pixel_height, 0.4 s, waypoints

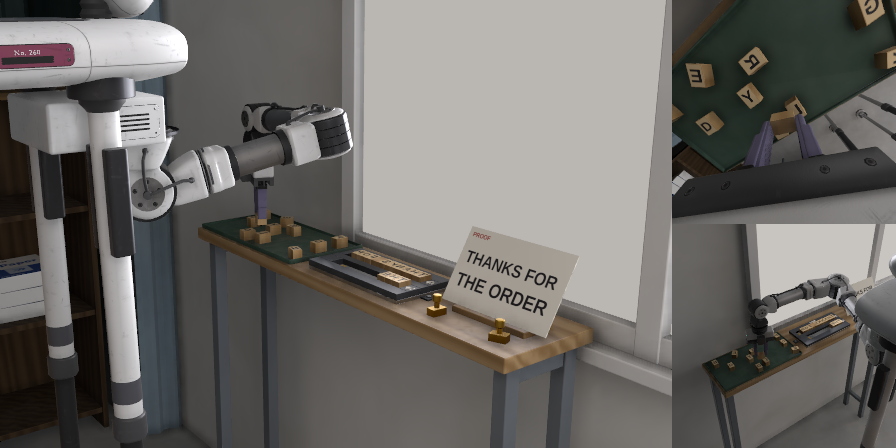R -178 490 2001, 0 100 1, 26 1 -97, 31. Base. Camera 564, 0 25 97, 100 0 0

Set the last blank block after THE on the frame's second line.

R297223074500549500490
